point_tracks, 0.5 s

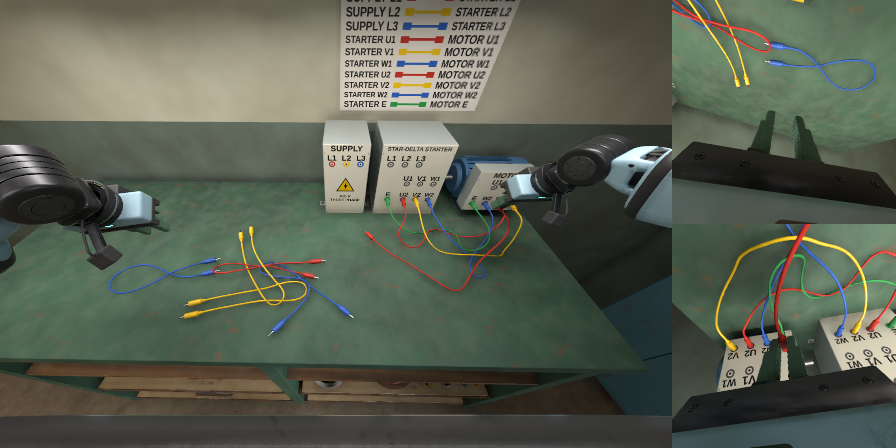R 427 -52 583, -6 27 96, -100 4 -7, 10. L -378 7 466, -9 25 96, -98 15 -14, 25. Base. Head 0 46. Camera 1347, 0 -70 -72
0: (543.2, 182.7, 0.468)
1: (504.7, 203.0, 0.584)
2: (493.7, 203.4, 0.582)
10: (100.7, 208.1, 0.350)
11: (141.4, 228.0, 0.463)
12: (165.2, 224.6, 0.469)
base: (0.000, 0.000, 0.000)
head: (0.000, 0.801)

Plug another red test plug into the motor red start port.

0: (543.3, 175.3, 0.503)
1: (507.2, 195.0, 0.619)
2: (500.0, 194.8, 0.619)
10: (100.6, 207.6, 0.350)
11: (141.4, 227.6, 0.463)
12: (165.2, 224.2, 0.469)
